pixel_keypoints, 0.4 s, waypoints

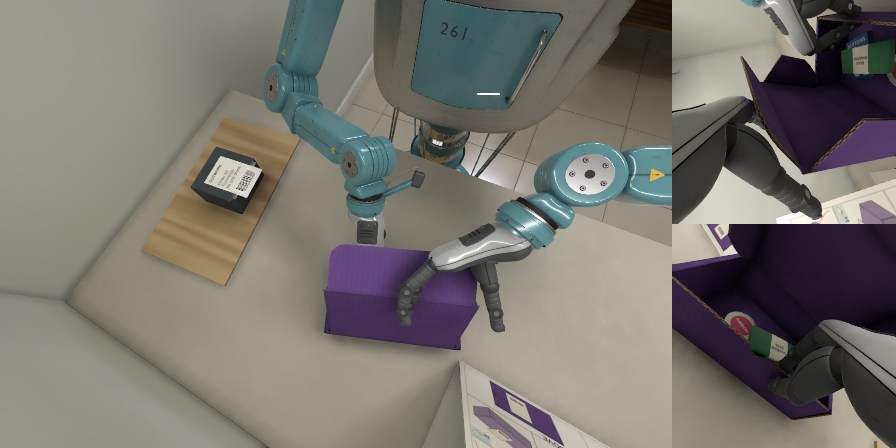R 72 71 610, 11 37 92, -12 93 -36, 0, tips 15 38 124, 21 49 125, 4 50 124. L 154 126 407, -4 97 23, 99 8 -14, 96, tips 15 12 123, 20 -105 124, 4 -106 125. Base. Camera 657, -10 -37 -93

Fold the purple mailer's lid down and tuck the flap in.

R535525518535545515534559516t504530485i497478488m501492496 L625505532655642518568623516t500499500i503506502m501500500 B499500500
